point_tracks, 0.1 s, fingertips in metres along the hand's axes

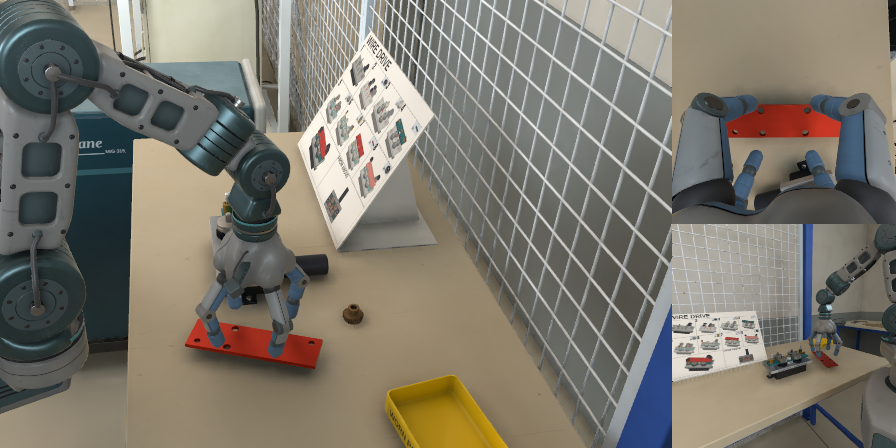R -118 142 1075, -6 84 54, -56 -48 67, 98, tips 0 -58 157, 59 0 158, 0 59 157, -59 0 158. Base. Camera 773, 6 -84 -54
0: (253.9, 253.4, 1.010)
1: (274.5, 345.1, 1.035)
2: (234.4, 298.8, 1.115)
3 thumb: (0.000, -0.058, 0.157)
4 index: (0.059, 0.000, 0.158)
5 middle: (0.000, 0.059, 0.157)
6 ring: (-0.059, 0.000, 0.158)
base: (0.000, 0.000, 0.000)

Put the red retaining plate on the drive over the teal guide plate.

0: (253.9, 255.2, 1.012)
1: (274.4, 346.7, 1.037)
2: (234.5, 300.3, 1.117)
4 index: (0.058, 0.000, 0.158)
5 middle: (0.000, 0.058, 0.158)
6 ring: (-0.058, 0.000, 0.158)
